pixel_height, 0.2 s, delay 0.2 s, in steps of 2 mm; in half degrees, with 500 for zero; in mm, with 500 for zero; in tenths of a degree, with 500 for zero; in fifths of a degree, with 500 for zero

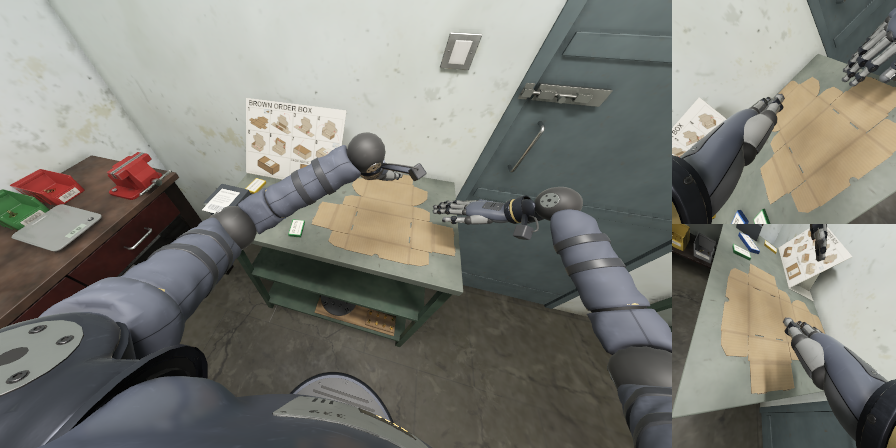R 376 525 407, -4 100 3, -70 -5 71, 29, tips 56 104 74, 27 144 97, 4 153 102, -18 145 97, -39 121 88. L 116 434 468, 0 100 1, -42 1 -91, 28, tips 55 -104 74, 27 -144 97, 4 -150 106, -18 -145 98, -39 -121 88. Base. Head 15 50. Camera 1473, 0 77 64, 100 0 0

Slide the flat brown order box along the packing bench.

R450240446500500500499i500500500m500500500r500501500l499502497 L353203496501532498501t501500499i500500500m500497496r500501500l499498497
